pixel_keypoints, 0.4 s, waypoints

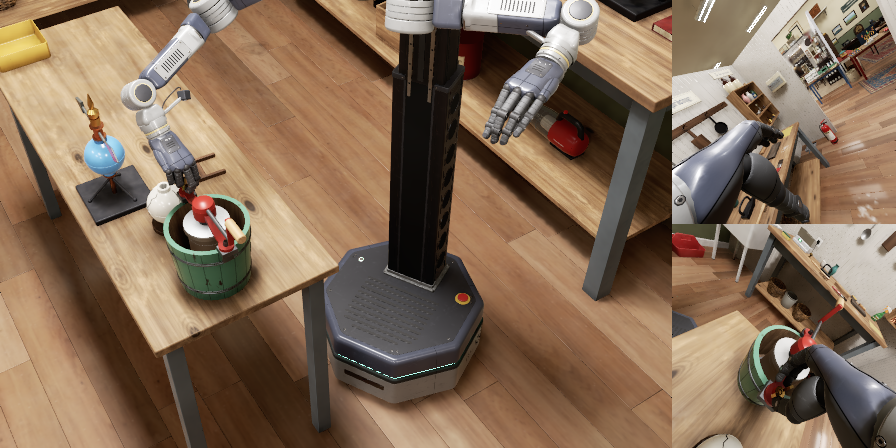R -358 -98 2073, 2 70 71, 67 52 -53, 18, tips 15 30 124, 23 63 125, 6 64 125, -10 40 66, -22 39 59. L 297 -164 1526, -28 89 37, 57 -16 81, 96, tips 15 12 123, 21 -106 124, 4 -106 125, -13 -107 122, -28 -104 102. Base. Camera 1606, -2 -71 -71

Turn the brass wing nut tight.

R344380499352432499350444499t501501500m500499500r500500500l500500500 L691262500679355500652363500 B500500500
